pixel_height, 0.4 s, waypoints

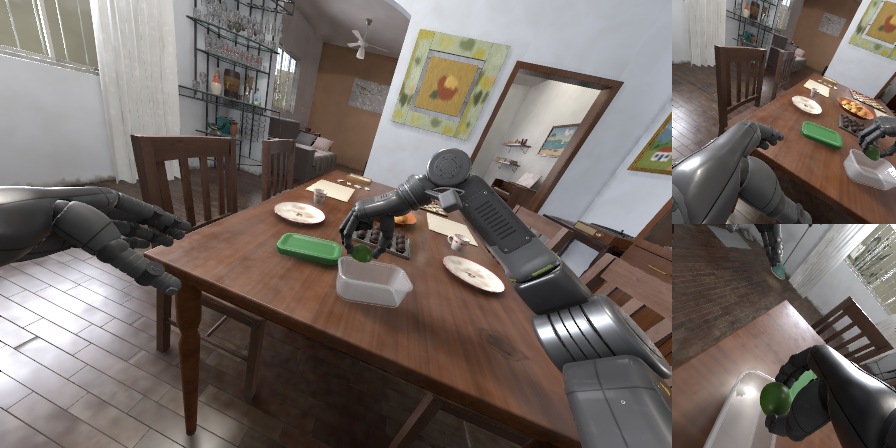R 108 221 413, -1 100 5, -100 -1 10, 40, tips 15 12 124, 24 67 126, 6 67 126, -10 43 56, -22 42 51. L -153 181 231, 73 57 37, 45 0 -89, 96, tips 16 12 123, 21 -105 124, 4 -106 125, -13 -107 122, -28 -105 102. Camera 325, 10 39 91, 97 -24 0

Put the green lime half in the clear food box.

R370277043500482499485t502517498i499491498m500492497r500500500l500500500 L173250143500500500499t500500500i500500500m500499500r500500500l500500500
